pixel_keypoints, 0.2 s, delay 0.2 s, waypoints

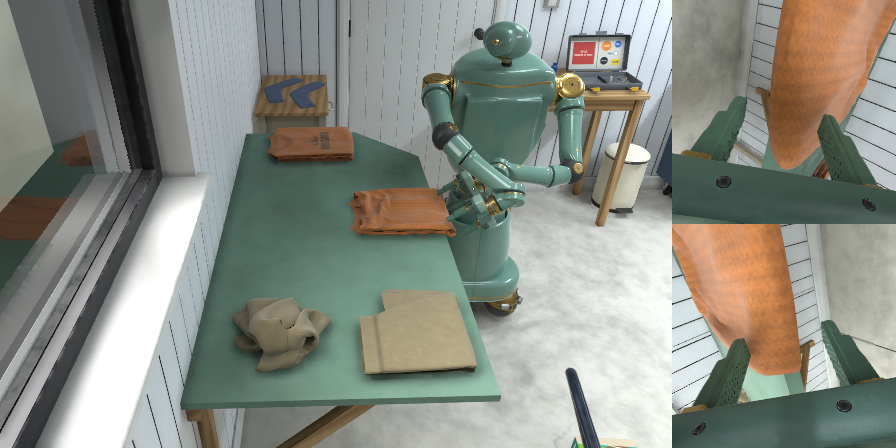R 399 7 1859, -83 48 28, 56 68 47, 65. L 391 -87 2000, -84 47 28, -54 -70 -47, 65. Base. Camera 1039, 0 -83 -55

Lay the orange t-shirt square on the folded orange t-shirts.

R646481504608494504619519503 L634443503599455503609480503 B500500501
